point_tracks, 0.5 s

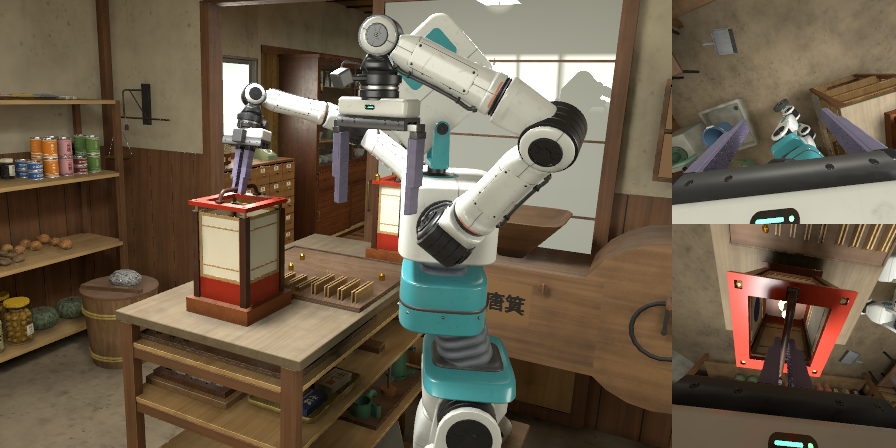R -263 -94 1592, -15 99 -1, 87 13 -47, 11. L 63 -38 965, -3 97 22, -78 -16 60, 128. Base. Camera 604, 3 -98 -22
0: (244.8, 144.6, 1.593)
1: (233.5, 187.7, 1.600)
2: (242.6, 188.9, 1.585)
10: (376.6, 126.1, 0.939)
11: (338.0, 194.0, 1.010)
12: (412.2, 206.3, 0.921)
base: (0.000, 0.000, 0.000)

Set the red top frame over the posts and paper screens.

0: (244.8, 148.5, 1.595)
1: (235.1, 191.7, 1.599)
2: (240.9, 192.5, 1.589)
10: (376.7, 126.0, 0.938)
11: (338.1, 193.9, 1.010)
12: (412.4, 206.2, 0.921)
